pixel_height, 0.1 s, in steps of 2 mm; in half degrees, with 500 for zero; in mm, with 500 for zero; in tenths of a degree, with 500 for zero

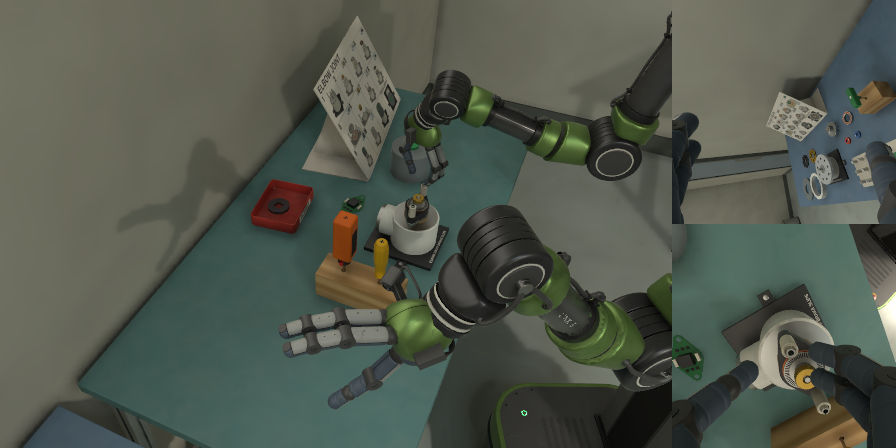R 199 883 1073, 8 99 -7, 66 -10 -74, 40, tips 0 -29 145, 12 28 146, -12 28 146. L -17 575 360, -92 32 -23, 31 95 8, 126, tips 0 75 145, 12 -74 147, -12 -74 147. Base. Camera 1888, 0 70 72, 100 0 0

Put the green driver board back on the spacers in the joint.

R400165502503497503501t500500500i500500500m500501500 L318370656500500500500 B500500500
